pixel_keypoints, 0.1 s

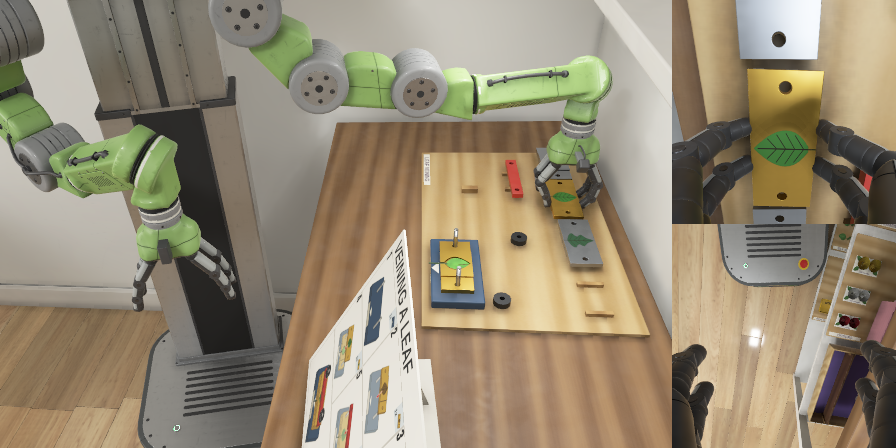R -247 109 979, 6 79 61, 99 -13 6, 126, tips 18 -74 147, 18 74 147, -18 74 147, -18 -74 147. L 463 -56 1215, 7 79 61, -99 -3 15, 50, tips 18 32 146, 18 -33 146, -18 -33 146, -18 32 146. Base. Camera 755, -7 -79 -61

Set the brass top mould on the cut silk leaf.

R331512500305606500393589500 L738359482713438482742439484t500478493i500534488m500534488r500467489 B500500500
